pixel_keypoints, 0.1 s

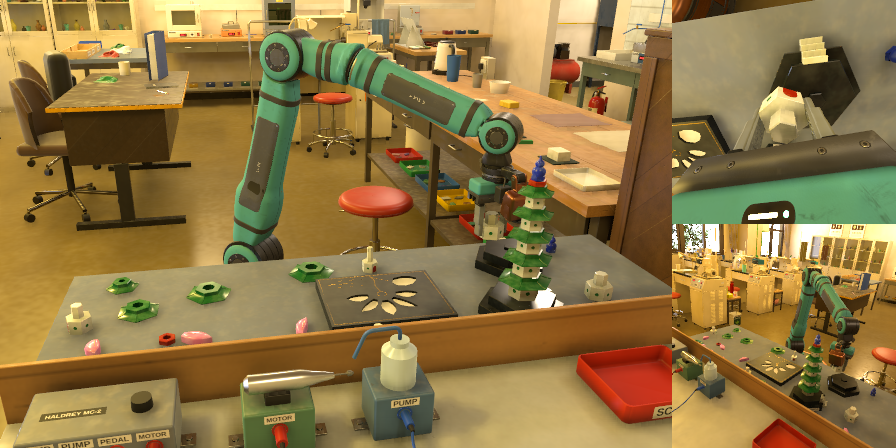R 359 10 1395, -1 93 37, 95 -11 28, 52. Camera 619, 0 -93 -37

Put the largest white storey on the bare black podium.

R673435499659513495676504504
